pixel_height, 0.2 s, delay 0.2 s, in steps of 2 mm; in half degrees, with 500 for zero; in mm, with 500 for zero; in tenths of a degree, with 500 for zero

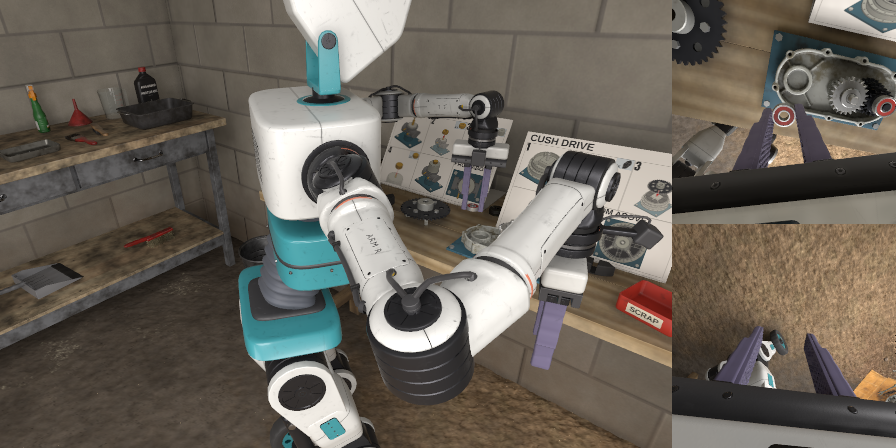R 288 468 491, 0 100 0, -41 0 -91, 58. L 341 506 1042, -1 100 0, 93 1 -37, 30. Base. Camera 1460, -2 47 88, 100 3 0

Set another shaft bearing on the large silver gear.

R541342496500500500500 L509209476500492498470 B500500500
